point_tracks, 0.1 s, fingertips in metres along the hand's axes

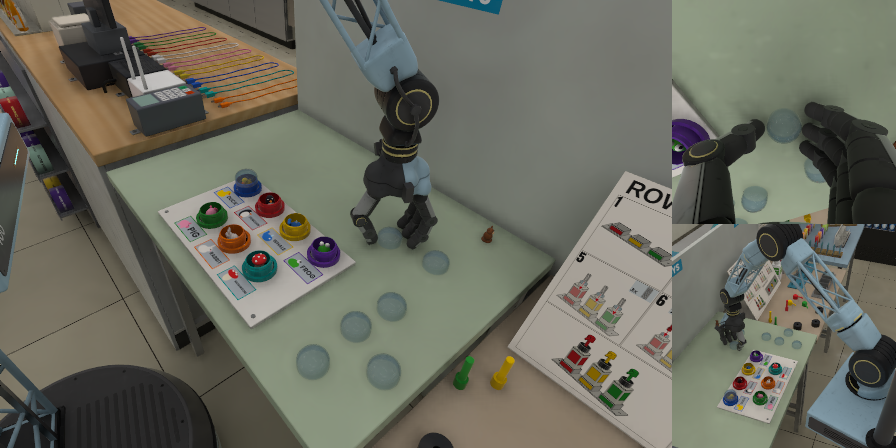R 108 15 788, 1 76 65, 98 -14 15, 50, tips 0 -38 176, 30 35 178, 0 35 178, -30 35 178. Base. Camera 548, 2 -76 -65
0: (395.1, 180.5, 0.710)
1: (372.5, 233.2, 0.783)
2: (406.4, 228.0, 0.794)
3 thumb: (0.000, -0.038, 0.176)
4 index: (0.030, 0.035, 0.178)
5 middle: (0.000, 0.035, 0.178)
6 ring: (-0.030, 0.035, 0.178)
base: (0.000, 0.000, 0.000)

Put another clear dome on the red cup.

0: (394.9, 181.4, 0.712)
1: (377.4, 233.1, 0.786)
2: (401.5, 229.4, 0.794)
3 thumb: (0.000, -0.033, 0.176)
4 index: (0.030, 0.030, 0.178)
5 middle: (0.000, 0.030, 0.178)
6 ring: (-0.030, 0.029, 0.178)
